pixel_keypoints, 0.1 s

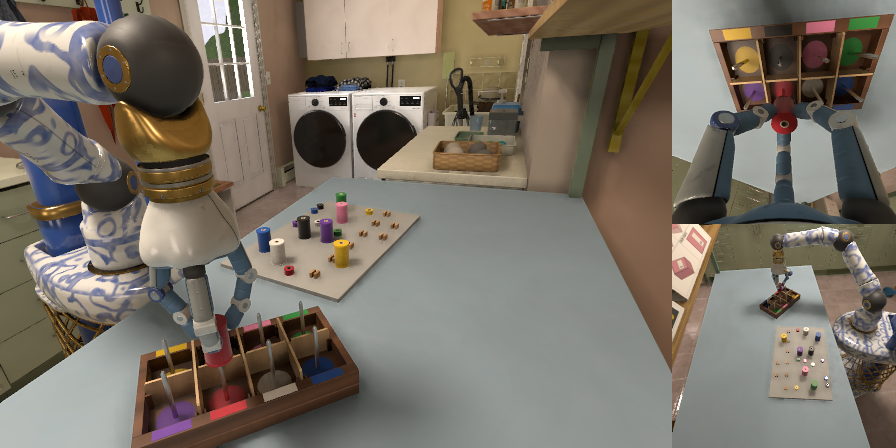R -130 108 391, 5 92 40, 98 3 -20, 23, tips 0 -19 146, 18 10 146, -17 10 146. Base. Camera 365, -5 -92 -39

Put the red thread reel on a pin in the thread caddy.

R357523520368671515391675523t500511495i487492494m512493494 B500500500
